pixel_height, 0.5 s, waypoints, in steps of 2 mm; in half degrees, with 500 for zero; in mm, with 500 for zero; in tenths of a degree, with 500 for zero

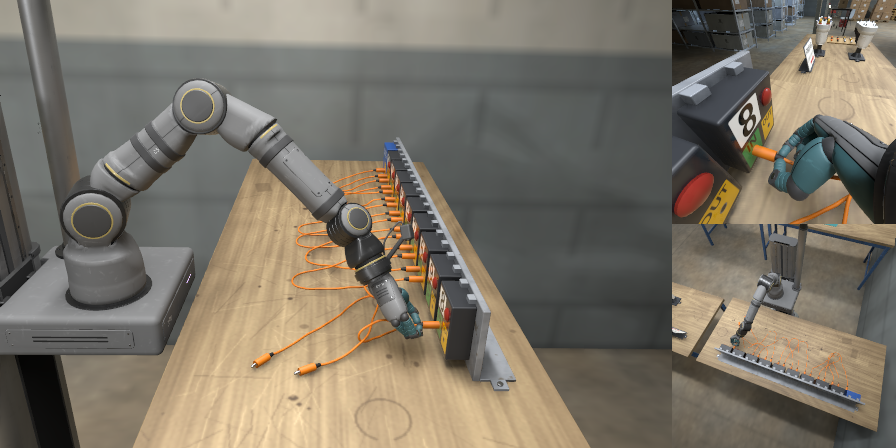R 158 526 767, 63 76 17, -3 24 -97, 0, tips 14 28 90, 16 43 92, 5 37 55. Base. Camera 1422, 1 40 92, 100 -3 0

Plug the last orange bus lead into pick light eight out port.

R387305472500500500522t499486501i497520500m500499508 B500500500
